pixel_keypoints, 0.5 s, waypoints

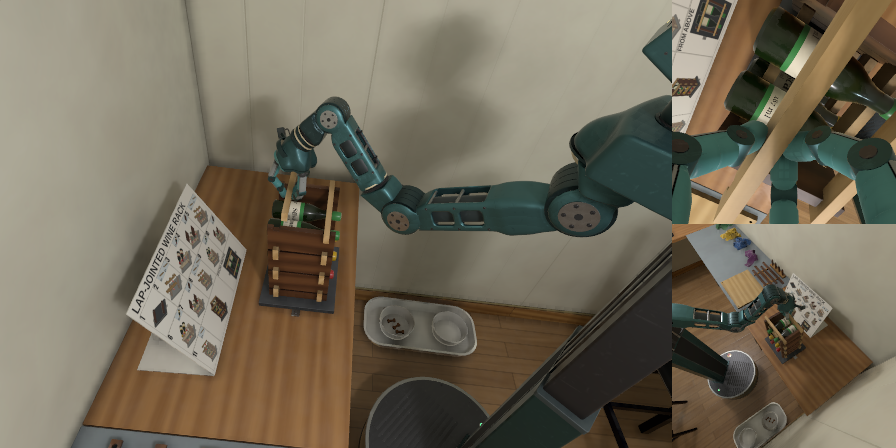R -107 -76 1018, -13 71 69, 99 13 6, 6, tips 0 -21 152, 6 4 147, -6 3 148. Base. Camera 1026, 10 -70 -71

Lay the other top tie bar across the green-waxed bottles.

R451407503441463503455465504t500540470i492479489m513477484 B500500500
